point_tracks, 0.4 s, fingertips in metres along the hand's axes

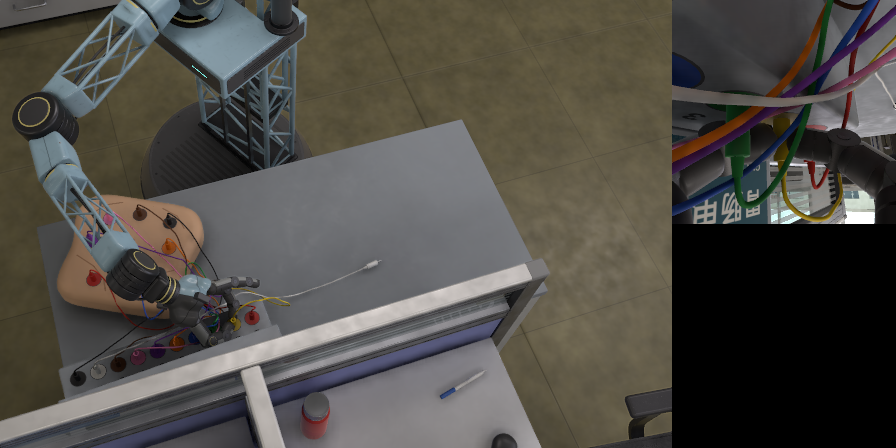R -233 223 1796, 67 43 60, 21 -89 40, 5, tips 0 -17 157, 30 101 174, 0 12 160, -30 95 176. Base. Camera 1811, 6 -48 -88
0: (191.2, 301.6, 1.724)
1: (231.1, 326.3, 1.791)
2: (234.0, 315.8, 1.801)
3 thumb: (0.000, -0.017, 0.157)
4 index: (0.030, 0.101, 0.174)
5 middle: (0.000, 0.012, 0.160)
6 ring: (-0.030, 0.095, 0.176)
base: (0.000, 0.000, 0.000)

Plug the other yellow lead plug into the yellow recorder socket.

0: (192.5, 301.8, 1.724)
1: (231.9, 327.7, 1.790)
2: (235.5, 314.4, 1.803)
3 thumb: (0.000, -0.021, 0.158)
4 index: (0.030, 0.102, 0.174)
5 middle: (0.000, 0.016, 0.160)
6 ring: (-0.030, 0.096, 0.176)
